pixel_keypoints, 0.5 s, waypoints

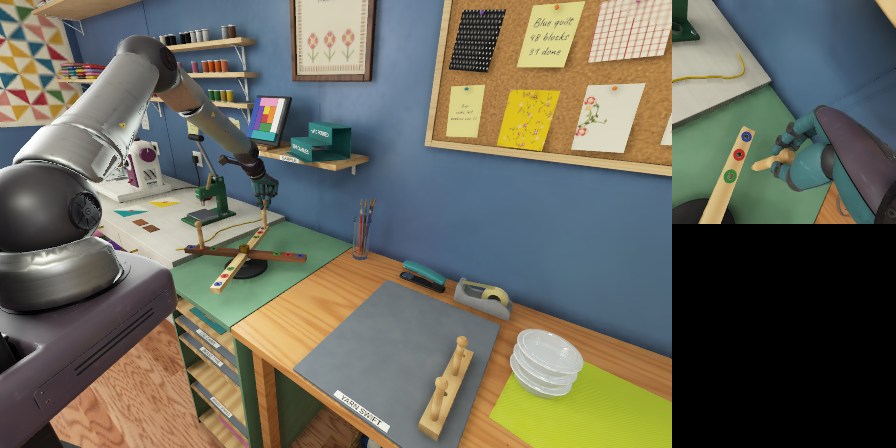R -263 -70 1088, -3 93 38, 25 -36 90, 6, tips 14 35 124, 24 54 125, 6 58 125, -10 42 56, -22 41 51. Base. Camera 1328, 2 -91 -40

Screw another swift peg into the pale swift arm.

R419423526420471530422469521t500509497i499497499m500494498r500499501l501499501 B500500500
